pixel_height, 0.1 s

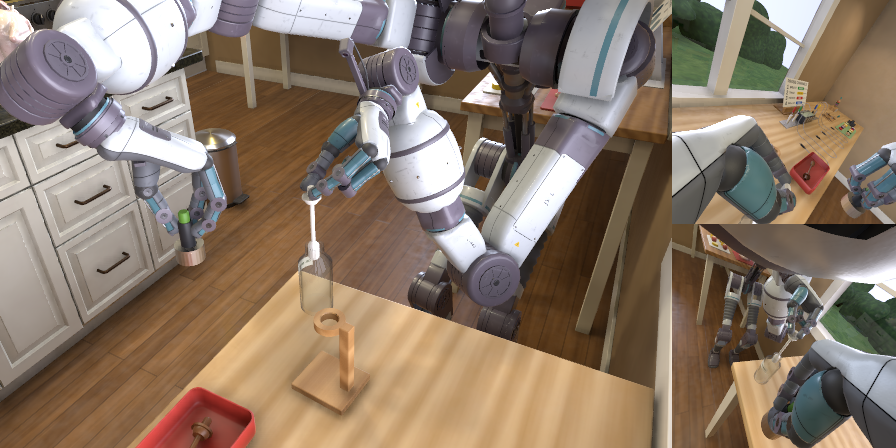R -220 404 635, 0 100 0, 96 0 27, 7, tips 22 43 153, 30 66 154, 5 74 154. L -35 397 718, -75 55 -37, -48 -6 88, 0, tips 21 -42 153, 25 -70 155, 9 -55 82. Base. Camera 636, -1 54 84, 100 1 0

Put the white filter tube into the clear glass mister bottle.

R183220232500500500493t499515495i500494498m501490495 L317207203500500500500t501494498i501505498m500500500 B500500500
